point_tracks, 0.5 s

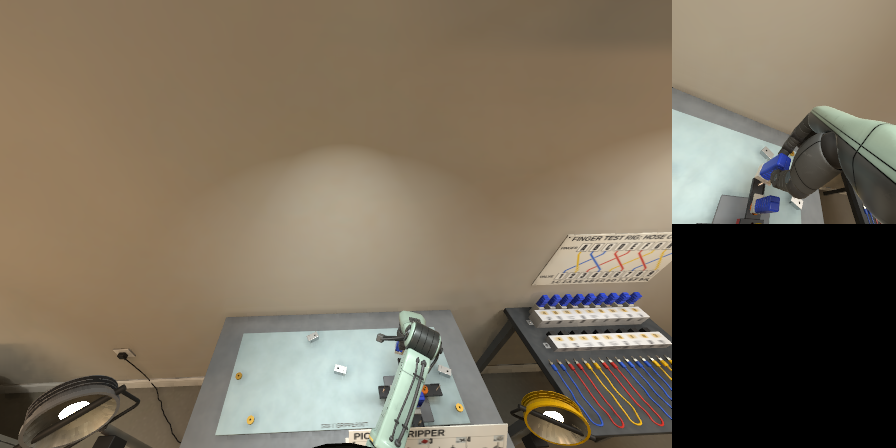R 225 393 826, 0 80 60, 27 -58 77, 11, tips 20 34 148, 22 73 150, 8 54 76, -13 52 68. Base. Camera 1070, 0 -80 -60
0: (407.4, 318.5, 0.754)
1: (400.9, 342.7, 0.814)
2: (401.5, 334.2, 0.838)
3: (0.020, 0.034, 0.148)
4: (0.022, 0.073, 0.150)
5: (0.008, 0.054, 0.076)
6: (-0.013, 0.052, 0.068)
base: (0.000, 0.000, 0.000)

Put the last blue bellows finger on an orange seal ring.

0: (440.9, 340.2, 0.685)
1: (431.8, 363.6, 0.749)
2: (429.9, 356.9, 0.765)
3: (0.022, 0.052, 0.143)
4: (0.024, 0.055, 0.144)
